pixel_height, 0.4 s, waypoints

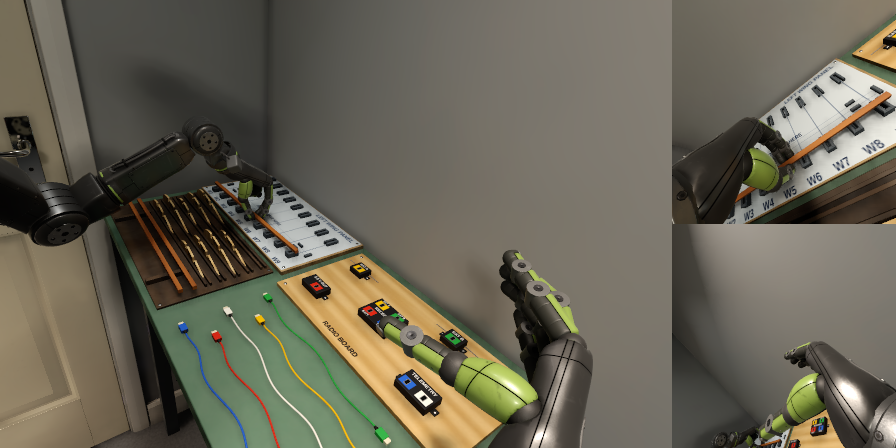R 112 196 252, -45 -7 89, 87 -26 42, 96, tips 15 -12 123, 21 106 124, 4 106 125, -13 107 122, -28 104 102. L -146 458 848, 1 100 2, -80 2 -60, 5, tips 15 -35 124, 23 -56 125, 6 -55 125, -9 -40 60, -21 -40 55. Base. Camera 484, 4 49 87, 100 -9 0

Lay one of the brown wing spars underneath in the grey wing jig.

R456296288 L256212025500500500509t500505500i500496500m500496500r500500500l501500500 B500500500
